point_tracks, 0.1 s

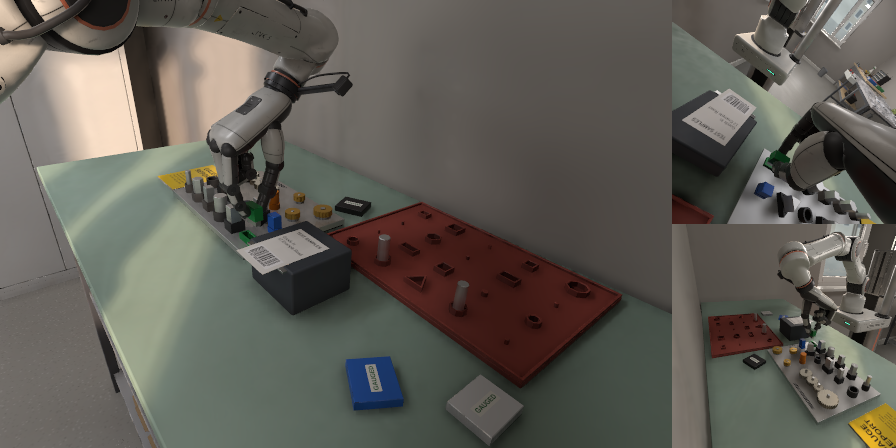R -145 -33 714, -3 89 45, -77 26 -58, 2, tips 21 49 176, 23 81 177, 9 65 89, -14 61 80, -31 59 72. Base. Camera 394, 3 -89 -46
0: (246.8, 135.8, 0.659)
1: (256.9, 202.7, 0.720)
2: (245.5, 205.7, 0.707)
3: (0.021, 0.049, 0.176)
4: (0.023, 0.081, 0.177)
5: (0.009, 0.065, 0.089)
6: (-0.014, 0.061, 0.080)
7: (-0.031, 0.059, 0.072)
base: (0.000, 0.000, 0.000)

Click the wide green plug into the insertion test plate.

0: (241.5, 143.7, 0.665)
1: (251.1, 209.4, 0.725)
2: (240.8, 212.2, 0.714)
3: (0.024, 0.072, 0.168)
4: (0.027, 0.060, 0.169)
5: (0.009, 0.065, 0.088)
6: (-0.015, 0.060, 0.080)
7: (-0.030, 0.059, 0.072)
